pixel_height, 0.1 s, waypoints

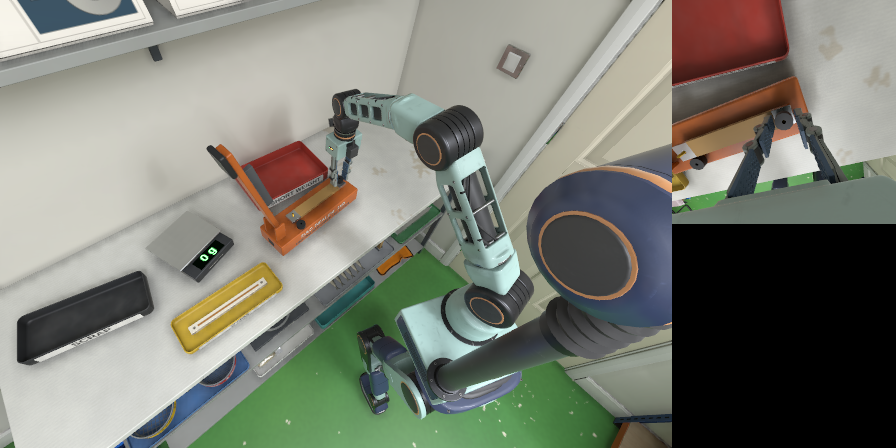R 61 765 719, -1 100 0, 77 0 64, 37. Base. Camera 873, 5 82 57, 100 -6 0

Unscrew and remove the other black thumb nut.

R339176109500490500489 B500500500
